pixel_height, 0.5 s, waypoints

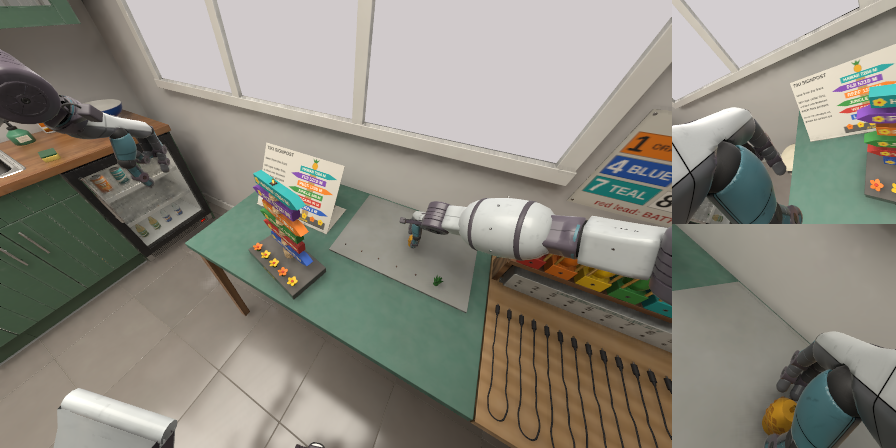R 319 695 603, -1 100 -1, 26 1 96, 54, tips 21 21 153, 34 96 155, 9 95 154. L -456 313 488, 0 100 0, -5 0 -100, 26, tips 22 -26 153, 22 -90 155, 9 -55 93. Base. Head 12 46. Camera 751, 0 71 70, 100 0 0

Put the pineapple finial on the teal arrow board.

R412238051500500500486t500506500i500490500m500492500 L154172438500500500499t500500500i500500500m500500500 E500500
